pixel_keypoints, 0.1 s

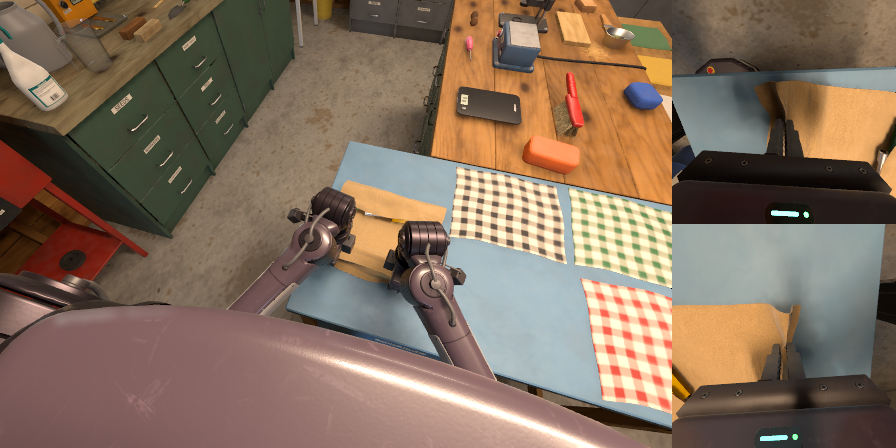R 146 137 648, -1 52 85, -39 78 -48, 9. L -4 80 682, 0 52 85, 40 -78 48, 2. Base. Camera 1519, 0 -52 -86

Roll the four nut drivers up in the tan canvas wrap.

R572556497562580495559593500 L496512498498544496496551501
